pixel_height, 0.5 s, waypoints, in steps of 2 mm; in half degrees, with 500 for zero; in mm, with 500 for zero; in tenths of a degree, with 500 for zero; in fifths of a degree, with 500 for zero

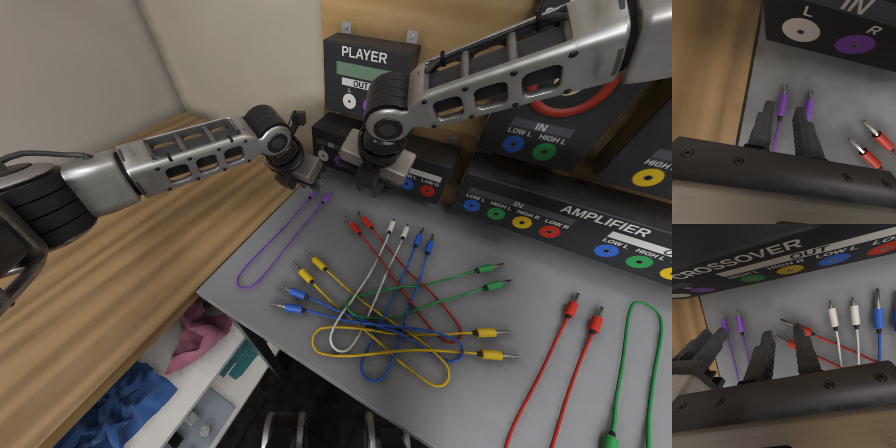R 64 342 393, -1 93 37, 89 18 -42, 23. L -61 400 469, 23 89 40, 87 0 -50, 23. Base. Head 0 49. Camera 1243, 0 75 66, 100 0 0

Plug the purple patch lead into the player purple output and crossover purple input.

R368187450500500500500 L311192407501500500500 B500500500
